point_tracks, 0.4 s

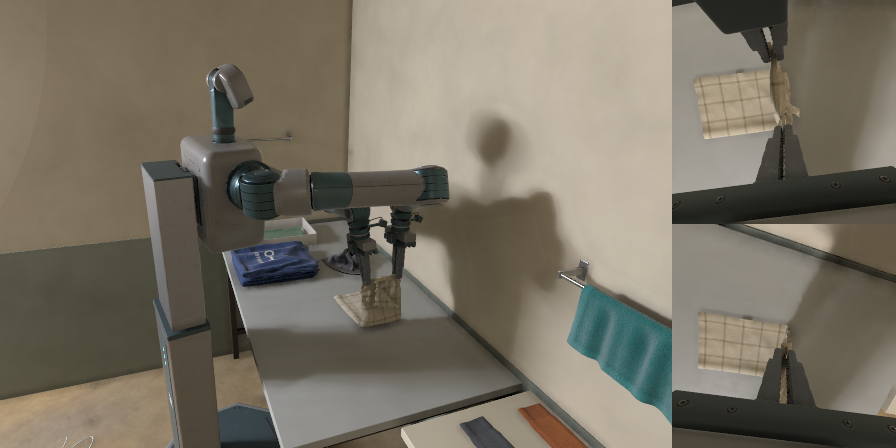R 217 178 1560, -3 96 26, 44 25 -86, 9. L 105 196 1511, 14 93 34, 42 25 -87, 4. Base. Camera 900, 2 -93 -36
0: (398.4, 241.1, 1.528)
1: (393.8, 271.9, 1.572)
2: (398.4, 274.7, 1.548)
10: (361.2, 248.3, 1.470)
11: (367.1, 281.4, 1.501)
12: (363.7, 278.9, 1.521)
base: (0.000, 0.000, 0.000)

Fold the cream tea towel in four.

0: (402.9, 244.7, 1.500)
1: (398.4, 276.1, 1.543)
2: (402.5, 278.8, 1.521)
10: (364.7, 251.8, 1.444)
11: (370.3, 285.2, 1.476)
12: (367.4, 283.0, 1.494)
base: (0.003, 0.016, 0.010)
